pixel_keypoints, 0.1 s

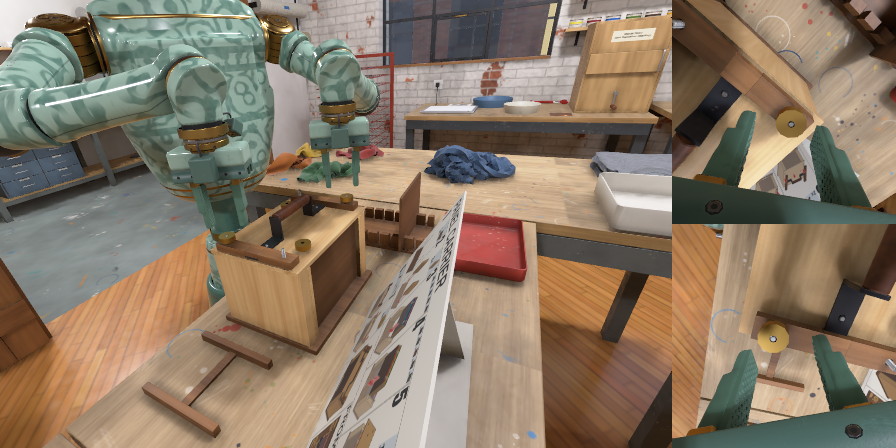R -183 -9 531, 7 89 45, 100 -8 -2, 45. L 12 -90 660, 6 89 46, 100 -7 -1, 45. Base. Camera 457, -7 -89 -46

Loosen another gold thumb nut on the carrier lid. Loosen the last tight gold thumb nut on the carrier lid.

R368385507368493514404491502 L505345498524434492494435502 B500500500
